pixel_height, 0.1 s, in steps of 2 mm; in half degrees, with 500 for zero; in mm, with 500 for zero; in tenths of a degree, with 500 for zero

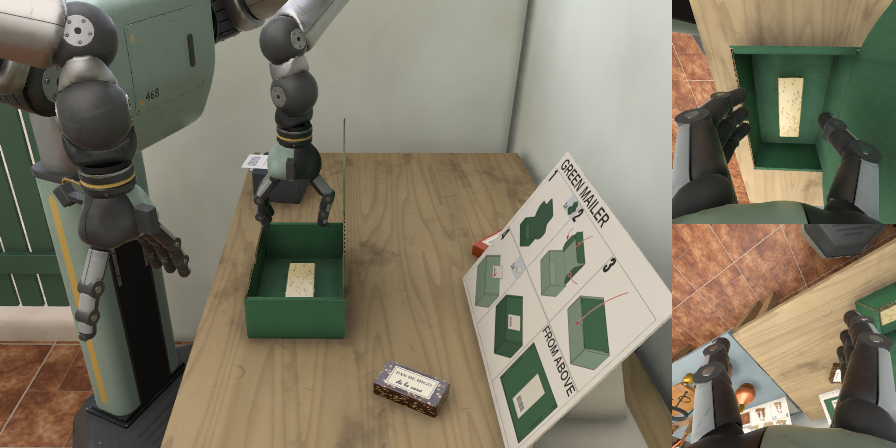R -257 463 634, 0 100 0, 43 0 90, 126, tips 0 -75 145, 23 74 147, 0 74 147, -23 74 147. L -76 551 981, -4 100 2, 100 4 -8, 81, tips 0 50 145, 23 -49 147, 0 -49 147, -23 -49 147. Base. Camera 1465, 0 50 87, 100 0 0

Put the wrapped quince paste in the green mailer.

R131290501500500500500 L292199460503509504501t500501500i500500500m500500500r500500500 B500500500
